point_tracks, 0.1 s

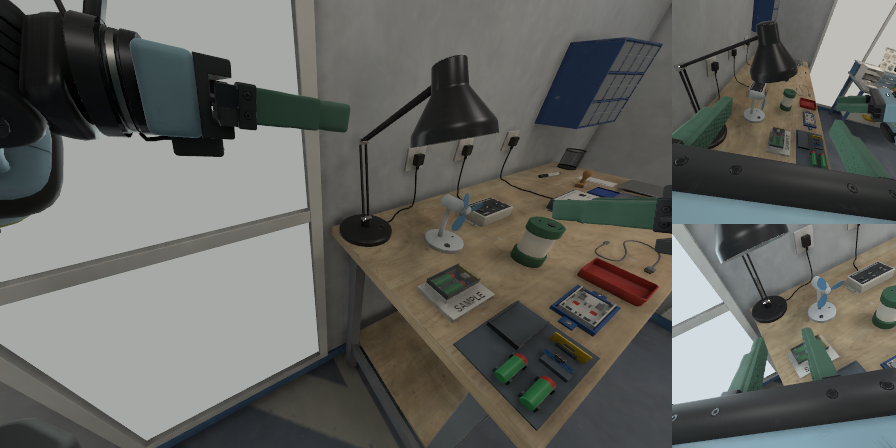R 263 -16 233, -16 -12 98, 99 -6 15, 40. L -31 -113 223, 86 -12 50, 49 46 -74, 110. Base. Camera 422, 0 -84 -55
0: (882.8, 221.5, 0.115)
1: (564.1, 209.5, 0.228)
2: (611.2, 206.5, 0.237)
10: (151.1, 87.6, 0.164)
11: (335.8, 116.8, 0.175)
12: (283.1, 104.9, 0.271)
base: (0.000, 0.000, 0.000)

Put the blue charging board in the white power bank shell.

0: (825.2, 232.0, 0.129)
1: (557.5, 222.1, 0.247)
2: (607.6, 224.7, 0.250)
10: (151.0, 87.6, 0.164)
11: (335.6, 116.8, 0.175)
12: (283.0, 104.9, 0.271)
